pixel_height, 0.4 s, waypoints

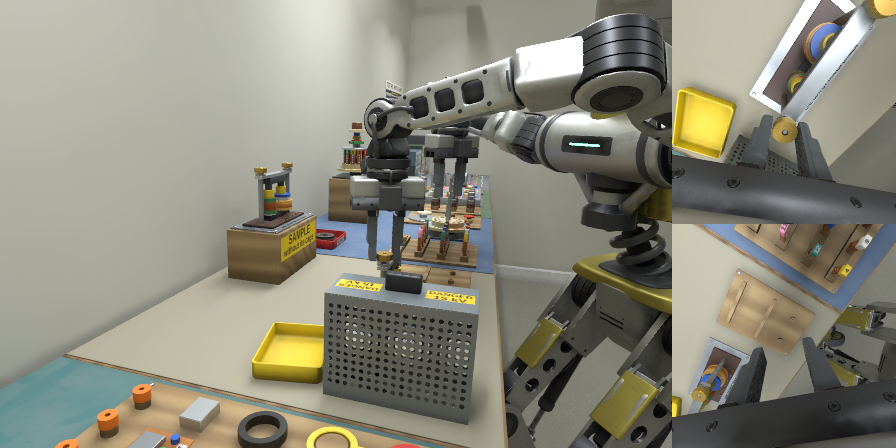R 249 138 963, 0 100 0, 91 0 42, 41. L 81 200 683, 0 100 0, 100 0 5, 26. Base. Camera 335, 0 22 98, 100 -2 0

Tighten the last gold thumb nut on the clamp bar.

R447190196 L383252134500587500474 B500500500
